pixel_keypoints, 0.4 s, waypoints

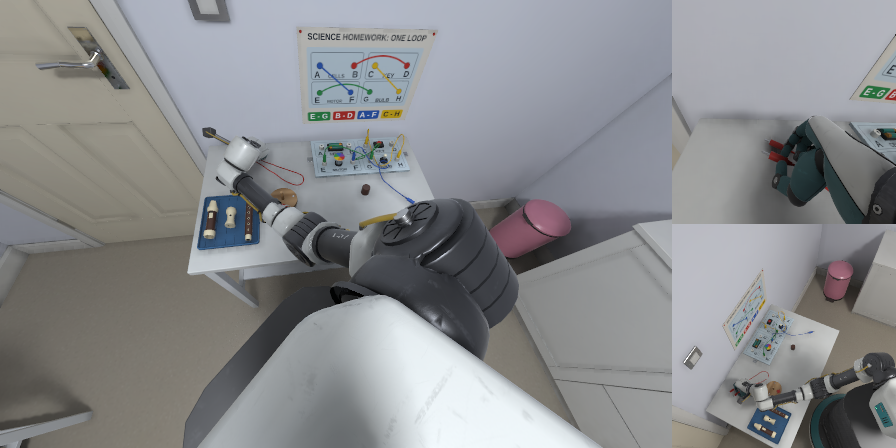R -315 -233 804, -44 27 86, 31 -85 43, 1, tips 18 33 107, 19 53 109, 7 43 69, -10 40 61, -21 40 55. Base. Head -52 57. Camera 639, 7 -50 -87

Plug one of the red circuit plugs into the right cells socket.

R429340447436380473436377466t499502497i502490493m500500495r500501496l500500497 B500500500 E501500
